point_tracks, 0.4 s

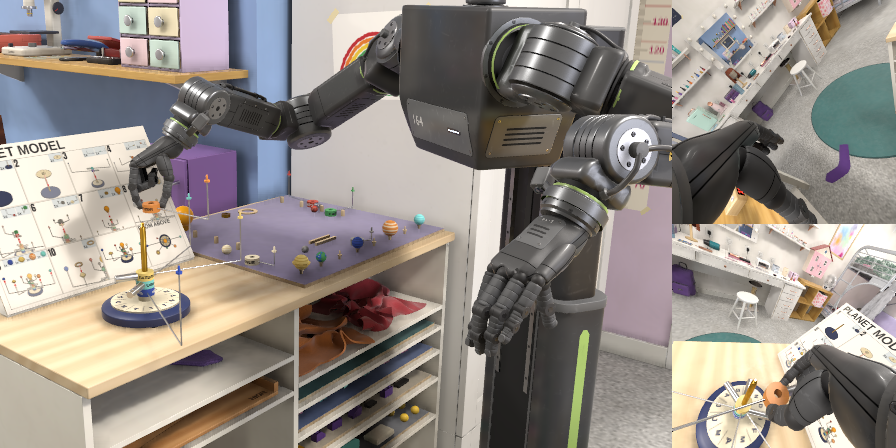R -318 -37 1352, 3 100 1, -99 3 -17, 14, tips 13 20 104, 12 57 105, 6 37 53, -8 34 48, -18 34 44. L 177 104 782, -2 96 27, 85 -12 51, 81, tips 13 10 103, 18 -89 104, 3 -90 105, -11 -90 102, -24 -88 86. Base. Camera 525, 2 -96 -27
0: (147.2, 131.4, 1.351)
1: (159.8, 201.0, 1.355)
2: (139.5, 201.6, 1.349)
3: (0.013, 0.020, 0.104)
4: (0.012, 0.057, 0.105)
5: (0.006, 0.037, 0.053)
6: (-0.008, 0.034, 0.048)
7: (-0.018, 0.034, 0.044)
10: (523.1, 211.1, 0.750)
11: (549.1, 318.7, 0.807)
12: (474.3, 338.0, 0.756)
13: (0.013, 0.010, 0.103)
14: (0.018, -0.089, 0.104)
15: (0.003, -0.090, 0.105)
16: (-0.011, -0.090, 0.102)
17: (-0.024, -0.088, 0.086)
base: (0.000, 0.000, 0.000)

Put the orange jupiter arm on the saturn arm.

0: (137.2, 134.5, 1.332)
1: (145.9, 205.2, 1.337)
2: (133.6, 205.6, 1.333)
3: (0.014, 0.036, 0.100)
4: (0.015, 0.041, 0.101)
6: (-0.008, 0.034, 0.047)
10: (523.7, 210.8, 0.750)
11: (549.4, 318.4, 0.808)
12: (474.7, 337.6, 0.756)
base: (0.000, 0.000, 0.001)
